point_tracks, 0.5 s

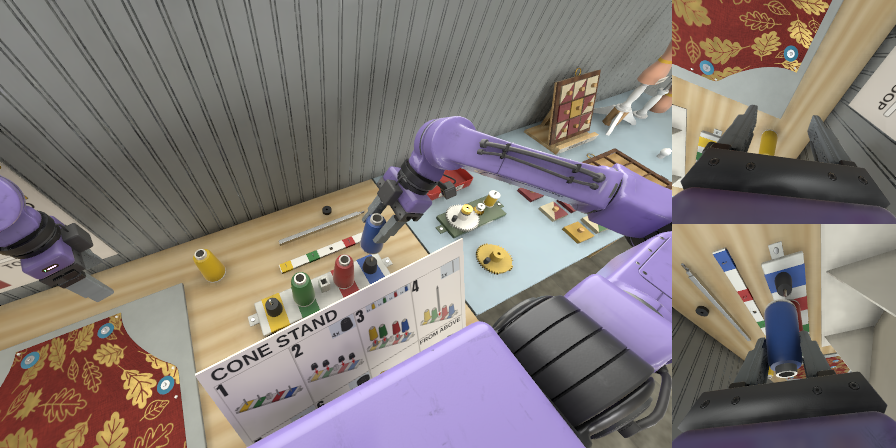R 82 7 568, -44 65 62, 36 76 -54, 44. L -441 97 503, 0 59 81, -64 -62 46, 72. Base. Head -25 54. Camera 635, 0 -59 -81
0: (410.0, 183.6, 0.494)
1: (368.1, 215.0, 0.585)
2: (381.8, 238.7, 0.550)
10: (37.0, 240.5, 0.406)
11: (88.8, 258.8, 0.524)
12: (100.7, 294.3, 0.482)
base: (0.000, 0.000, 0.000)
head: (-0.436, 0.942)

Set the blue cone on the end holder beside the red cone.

0: (408.7, 196.5, 0.513)
1: (369.3, 228.5, 0.599)
2: (382.0, 247.9, 0.570)
10: (37.4, 240.4, 0.406)
11: (89.0, 258.6, 0.524)
12: (100.9, 294.2, 0.482)
